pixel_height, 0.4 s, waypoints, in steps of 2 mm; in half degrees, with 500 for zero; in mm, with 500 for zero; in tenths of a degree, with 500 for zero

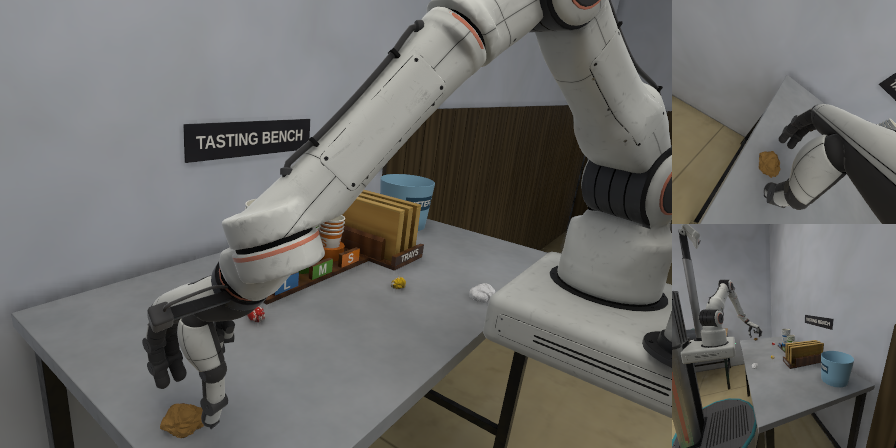R -164 413 509, -1 100 2, -72 -3 69, 80, tips 22 16 177, 33 117 178, 9 118 178, -14 57 94, -31 56 85. Base. Camera 1271, 2 31 95, 100 -7 0

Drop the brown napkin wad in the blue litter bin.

R189389429500500500499i500501500m500501500r500499499l501500499 B500500500
